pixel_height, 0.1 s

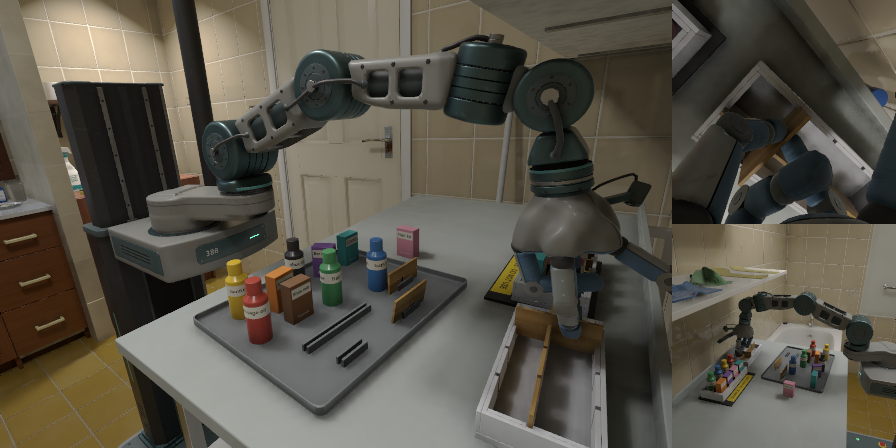R 267 254 371, 14 99 -9, -57 1 -82, 0, tips 0 -10 158, 126 0 136, 0 9 158, 24 0 99. Base. Camera 315, -2 30 95, 100 6 0

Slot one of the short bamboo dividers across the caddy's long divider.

R569326050500500500501t500503498i501500500m500495498r500500500 B500500500
